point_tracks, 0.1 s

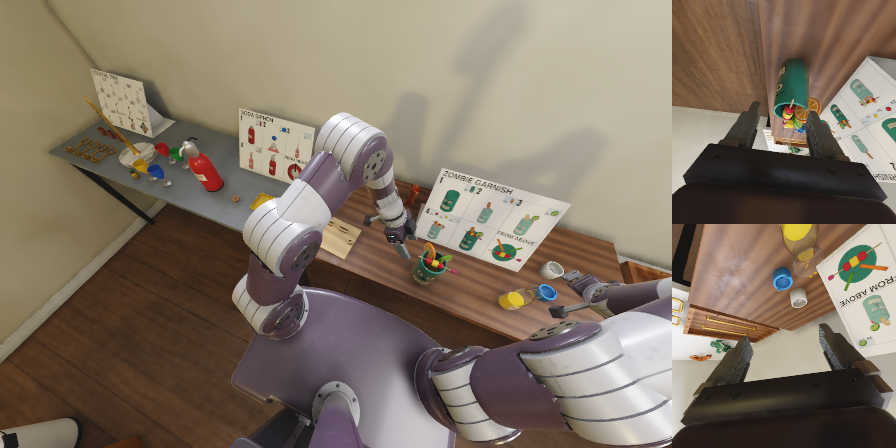R 668 183 597, 59 14 80, -47 -74 48, 93. L 232 70 717, 48 66 57, 47 -75 47, 63. Base. Camera 856, 0 -54 -84
0: (601.9, 297.3, 0.501)
1: (608.0, 311.4, 0.570)
2: (565.1, 273.6, 0.624)
10: (395.3, 219.6, 0.648)
11: (411.6, 234.8, 0.736)
12: (403.3, 255.5, 0.697)
base: (0.000, 0.000, 0.000)

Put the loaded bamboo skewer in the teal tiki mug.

0: (601.8, 297.4, 0.501)
1: (608.1, 311.5, 0.570)
2: (565.2, 273.7, 0.624)
10: (384.8, 215.0, 0.626)
11: (403.8, 229.1, 0.719)
12: (392.5, 255.0, 0.671)
